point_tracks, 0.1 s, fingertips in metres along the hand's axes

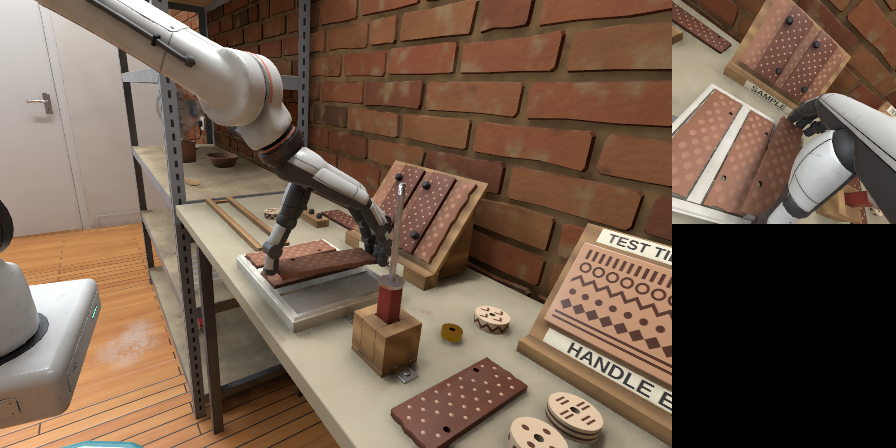R -18 59 603, -4 95 30, 90 -10 43, 136, tips 22 -24 170, 30 160 170, 6 161 171, -17 156 170, -40 152 142. Base. Camera 324, 5 -94 -34
0: (326.4, 187.4, 0.567)
1: (278.5, 265.6, 0.570)
2: (364.7, 252.3, 0.637)
3 thumb: (0.022, -0.024, 0.170)
4 index: (0.030, 0.160, 0.170)
5 middle: (0.006, 0.161, 0.171)
6 ring: (-0.017, 0.156, 0.170)
7 little: (-0.040, 0.152, 0.142)
base: (0.000, 0.000, 0.000)

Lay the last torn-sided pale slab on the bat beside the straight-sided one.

0: (335.8, 200.2, 0.548)
1: (288.6, 283.3, 0.546)
2: (372.0, 263.3, 0.625)
3 thumb: (0.020, -0.017, 0.172)
4 index: (0.029, 0.152, 0.173)
5 middle: (0.006, 0.159, 0.171)
7 little: (-0.040, 0.153, 0.142)
